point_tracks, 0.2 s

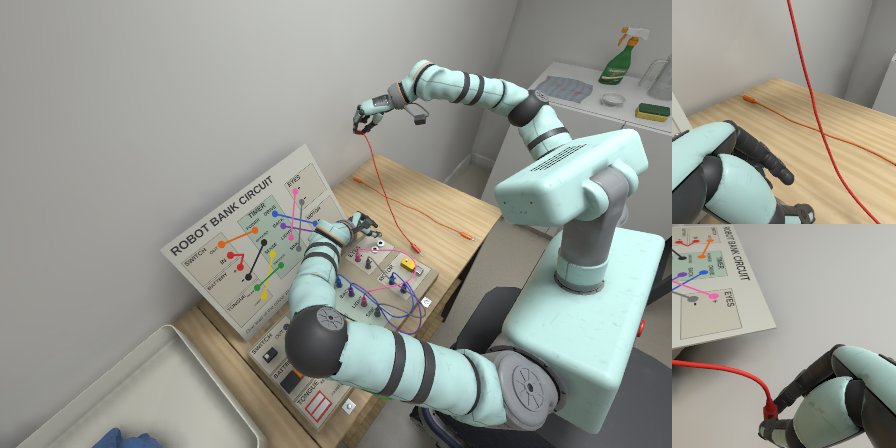R 65 -254 824, -34 48 81, -94 -9 -34, 1, tips 12 30 105, 13 50 106, 5 37 55. L 110 15 825, 79 32 53, 20 68 -71, 12, tips 13 -22 104, 13 -56 105, 5 -37 62. Base. Camera 1568, -9 -64 -77
0: (379.0, 93.2, 0.727)
1: (362.5, 130.4, 0.828)
2: (355.4, 128.9, 0.821)
3: (0.012, 0.030, 0.105)
4: (0.013, 0.050, 0.106)
5: (0.005, 0.037, 0.055)
10: (341.1, 213.8, 0.762)
11: (377.0, 232.6, 0.814)
12: (373.6, 224.5, 0.837)
13: (0.013, -0.022, 0.104)
14: (0.013, -0.056, 0.105)
15: (0.005, -0.037, 0.062)
base: (0.000, 0.000, 0.000)

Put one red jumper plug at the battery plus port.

0: (388.1, 77.1, 0.704)
1: (370.0, 120.2, 0.799)
2: (363.1, 117.9, 0.793)
3: (0.013, 0.036, 0.103)
4: (0.014, 0.045, 0.104)
10: (341.1, 213.7, 0.762)
11: (377.0, 232.5, 0.814)
12: (373.6, 224.6, 0.836)
15: (0.006, -0.037, 0.062)
